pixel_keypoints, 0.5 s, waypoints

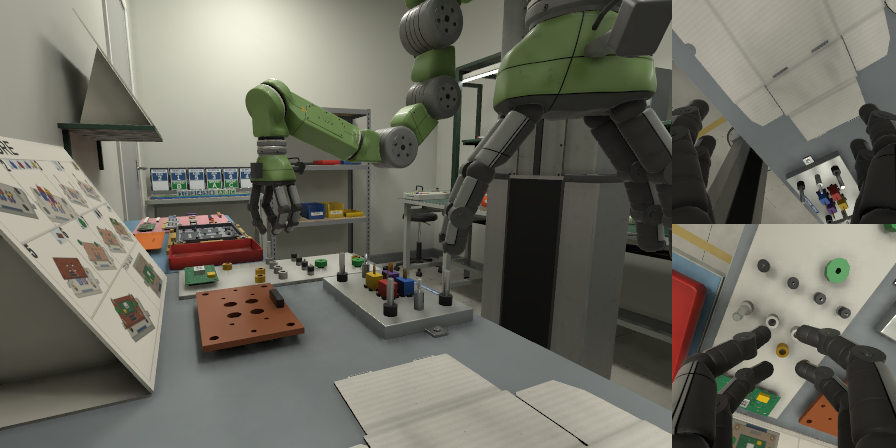R -127 7 773, 2 99 15, 79 8 -60, 21, tips 19 -18 147, 18 19 146, -18 18 146, -18 -18 146. L 165 9 277, 1 99 16, -98 -2 19, 126, tips 18 74 147, 18 -74 147, -18 -74 147, -18 74 147. Base. Camera 228, -1 -99 -16

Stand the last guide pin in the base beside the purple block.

R423431549420512546431514552t500500499i500500500m500500500r500501500 L729267501
